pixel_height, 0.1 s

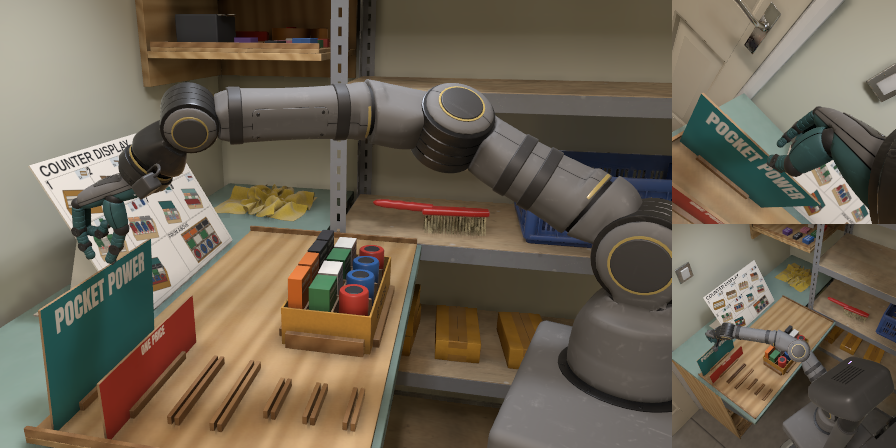R -296 265 667, -13 99 2, -97 -13 20, 7, tips 13 25 104, 13 53 105, 5 37 63. Base. Camera 461, 0 32 95, 100 -1 0

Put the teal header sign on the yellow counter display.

R097253196501501501501t500500500i500501500m500500500
